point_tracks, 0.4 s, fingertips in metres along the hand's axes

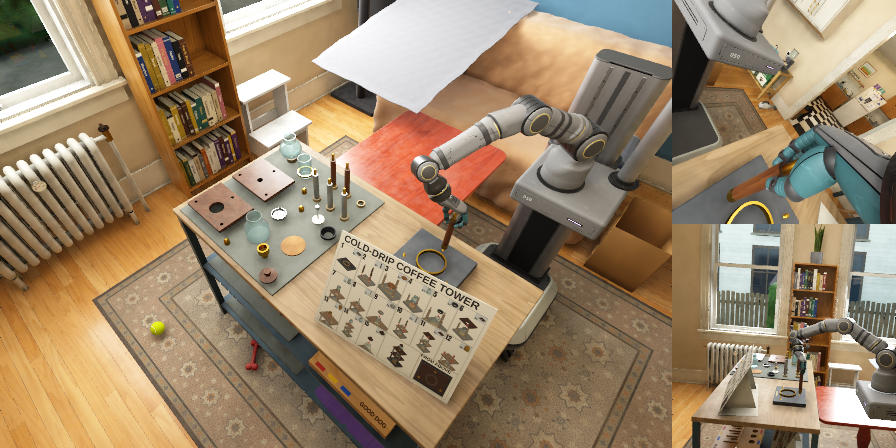R 353 -6 1189, 6 65 75, 90 29 -32, 13, tips 12 25 105, 17 50 106, 4 51 105. Base. Camera 1063, -1 -66 -75
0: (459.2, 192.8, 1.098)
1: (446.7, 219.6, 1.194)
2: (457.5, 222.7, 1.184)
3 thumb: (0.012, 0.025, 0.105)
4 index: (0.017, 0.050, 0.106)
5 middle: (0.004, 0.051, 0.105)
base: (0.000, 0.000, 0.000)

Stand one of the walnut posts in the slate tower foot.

0: (458.6, 194.7, 1.104)
1: (448.3, 221.8, 1.197)
2: (454.9, 223.7, 1.191)
3 thumb: (0.015, 0.041, 0.100)
4 index: (0.017, 0.038, 0.101)
5 middle: (0.003, 0.047, 0.103)
